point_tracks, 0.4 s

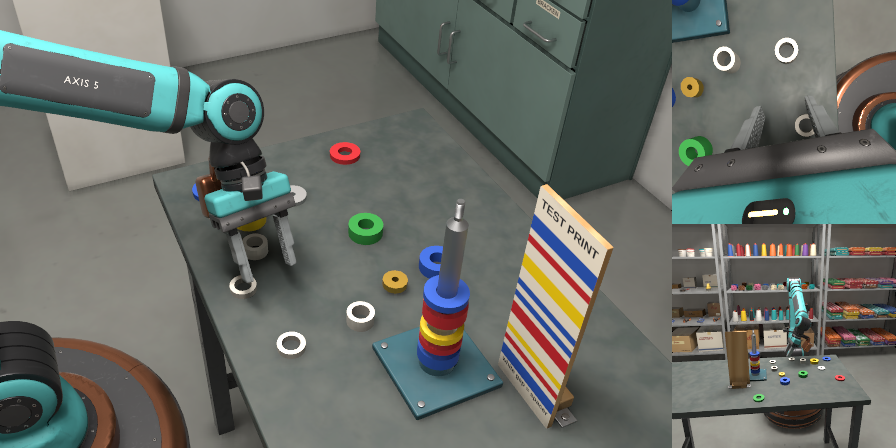R -97 58 1059, 23 93 30, -86 34 -39, 57. Camera 812, 1 -75 -66
0: (244.5, 183.8, 1.023)
1: (290.9, 253.9, 1.074)
2: (242.3, 273.5, 1.044)

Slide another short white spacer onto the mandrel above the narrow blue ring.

0: (217.5, 187.6, 1.049)
1: (263.7, 255.8, 1.100)
2: (215.6, 274.9, 1.070)
